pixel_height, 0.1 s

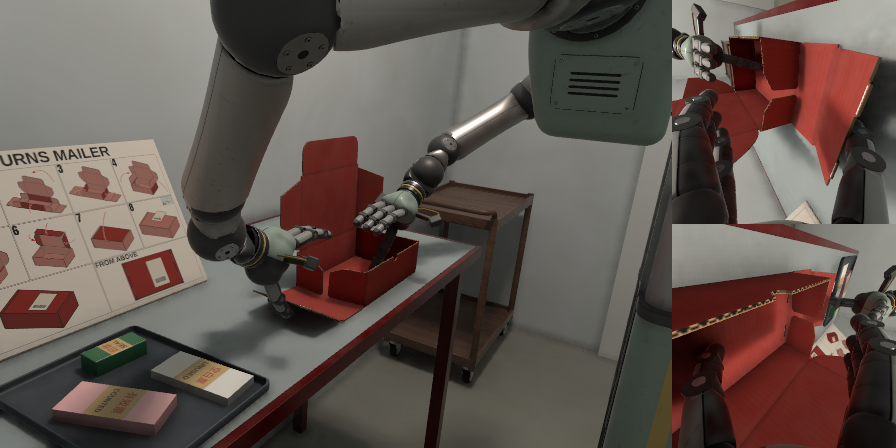R 95 329 993, -53 57 -63, -18 -80 -58, 126, tips 0 -74 146, 23 74 146, 0 74 147, -23 75 147. L -40 324 821, 45 50 74, -26 87 -42, 126, tips 0 76 145, 23 -74 147, 0 -74 147, -23 -71 150. Base. Camera 407, 2 28 96, 100 -6 0

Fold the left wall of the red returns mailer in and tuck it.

R371251067496500500500t500485492i500500500m500500500r500500500 L308264087500500500499t500500500i500500500r500495497 B500500500
